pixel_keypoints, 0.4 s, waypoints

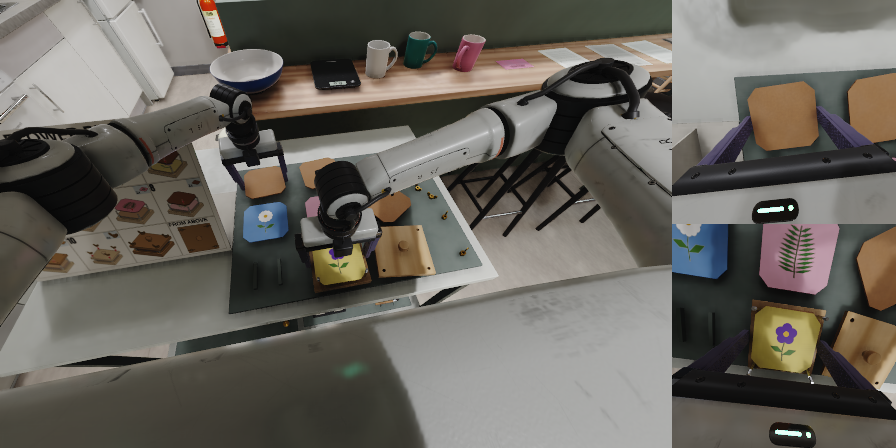R 4 77 528, -1 47 88, 98 -16 10, 128. L -218 -131 680, -4 41 91, 96 -23 15, 117. Base. Head -10 57. Camera 528, 0 -54 -84

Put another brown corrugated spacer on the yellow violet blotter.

R503493417467540434534523436 L416393500449427499407440501 B500500500 E500500
